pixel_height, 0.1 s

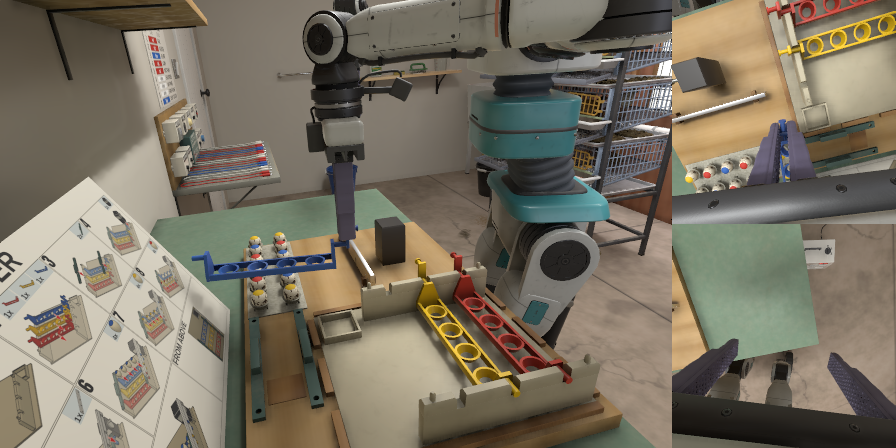R 39 150 1087, 0 100 0, 13 0 99, 128. L -2 239 541, 0 100 0, 9 0 -100, 11. Base. Camera 396, -3 39 92, 100 7 0

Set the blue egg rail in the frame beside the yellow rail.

L351227160501462500489 B500500500
